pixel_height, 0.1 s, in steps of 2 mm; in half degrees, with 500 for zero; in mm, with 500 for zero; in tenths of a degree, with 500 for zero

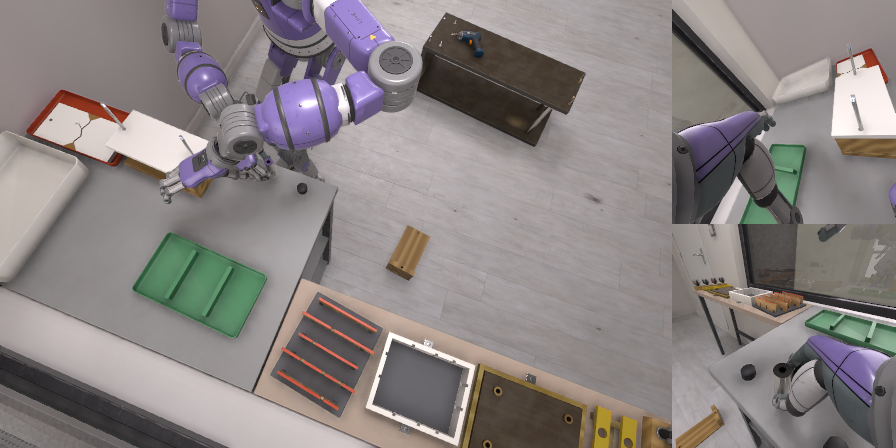R -164 905 511, 53 85 1, 1 0 -100, 17, tips 15 31 124, 21 63 126, 4 63 125, -13 56 122. L -266 725 363, -5 100 -2, 97 5 25, 96, tips 15 37 106, 21 -130 107, 4 -131 108, -13 -131 104. Base. Camera 1721, 3 94 35, 100 -3 0

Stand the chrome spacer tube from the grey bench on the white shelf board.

R266159430500500500485t502517495i499487496m500494498r500499500 Lt500500500m500500500r500500500
